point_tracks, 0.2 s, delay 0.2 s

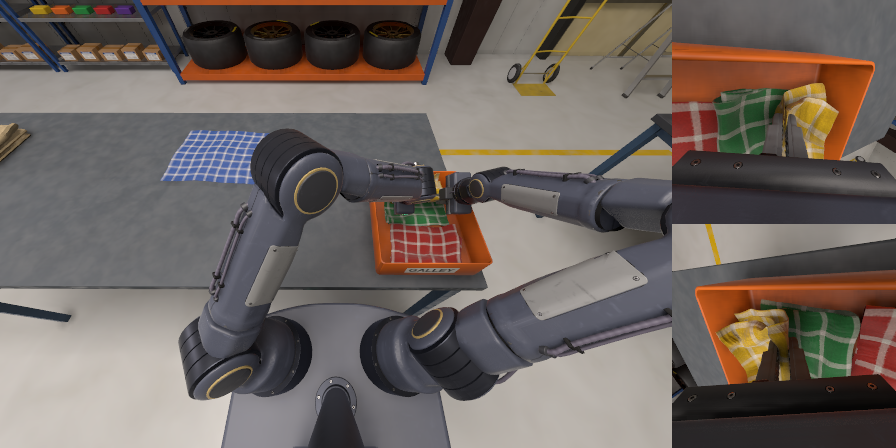R 333 -80 715, -4 3 100, 0 100 -3, 10. L 192 -80 716, 5 3 100, 0 -100 3, 4. Base. Head 0 58. Camera 1451, 0 -53 -85
0: (462.5, 191.7, 0.595)
1: (439.3, 193.1, 0.715)
2: (439.5, 202.6, 0.714)
10: (404.8, 191.7, 0.596)
11: (394.9, 194.3, 0.716)
12: (395.0, 201.8, 0.716)
base: (0.000, 0.000, 0.000)
head: (-0.001, 1.012)

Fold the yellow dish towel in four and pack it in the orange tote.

0: (462.6, 192.6, 0.596)
1: (439.4, 194.8, 0.716)
2: (439.5, 202.9, 0.715)
10: (404.8, 192.9, 0.596)
11: (394.8, 195.9, 0.716)
12: (394.9, 202.2, 0.716)
head: (0.000, 1.011)
